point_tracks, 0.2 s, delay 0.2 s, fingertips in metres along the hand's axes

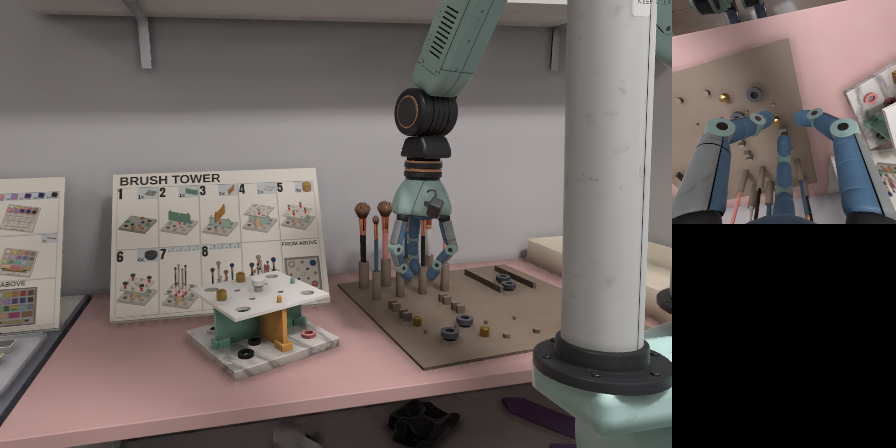R 134 75 831, -2 99 17, -89 -9 44, 28, tips 0 -22 146, 19 11 146, -19 11 146. Base. Camera 369, -2 -98 -20
0: (420.7, 195.9, 0.811)
1: (431.4, 270.8, 0.820)
2: (403.3, 266.9, 0.842)
3 thumb: (0.000, -0.022, 0.146)
4 index: (0.019, 0.011, 0.146)
5 middle: (-0.019, 0.011, 0.146)
base: (0.000, 0.000, 0.000)

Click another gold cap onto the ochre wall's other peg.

0: (478.0, 210.4, 0.826)
1: (487.5, 284.6, 0.830)
2: (460.2, 279.3, 0.860)
3 thumb: (0.000, -0.021, 0.147)
5 middle: (-0.019, 0.010, 0.146)
